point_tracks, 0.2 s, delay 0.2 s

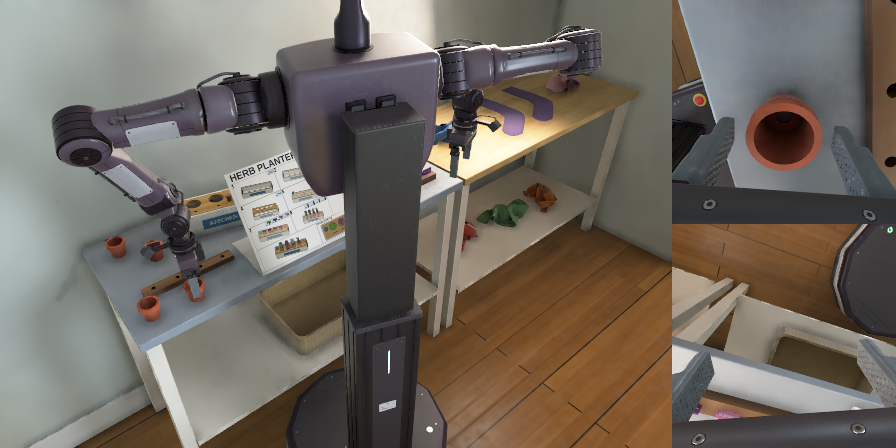R 368 -178 1544, 4 81 59, -48 53 -69, 110. L -380 159 1388, 4 81 59, -40 -53 75, 74. Base. Camera 985, -4 -80 -59
0: (463.4, 125.9, 1.473)
1: (466.0, 153.3, 1.589)
2: (452.1, 173.3, 1.499)
10: (183.0, 247.4, 1.318)
11: (189.3, 271.9, 1.424)
12: (196.0, 293.6, 1.353)
base: (0.000, 0.000, 0.000)

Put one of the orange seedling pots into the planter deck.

0: (463.4, 126.0, 1.473)
1: (466.0, 153.3, 1.589)
2: (452.2, 173.3, 1.499)
10: (183.1, 247.9, 1.317)
11: (190.5, 275.1, 1.413)
12: (195.3, 290.6, 1.363)
